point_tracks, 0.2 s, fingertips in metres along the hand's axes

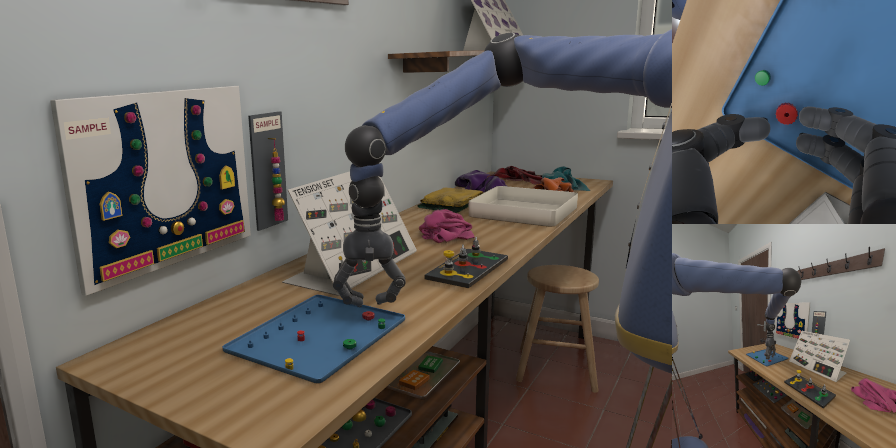R 77 180 1365, 4 96 26, -100 2 9, 27, tips 0 -25 158, 15 24 160, -15 24 160. Camera 581, -4 -96 -26
0: (367.3, 251.8, 1.334)
1: (378.9, 301.6, 1.363)
2: (358.3, 301.7, 1.367)
3 thumb: (0.000, -0.025, 0.158)
4 index: (0.015, 0.024, 0.160)
5 middle: (-0.015, 0.024, 0.160)

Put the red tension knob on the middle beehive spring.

0: (367.2, 251.6, 1.334)
1: (379.0, 301.4, 1.363)
2: (358.2, 301.6, 1.367)
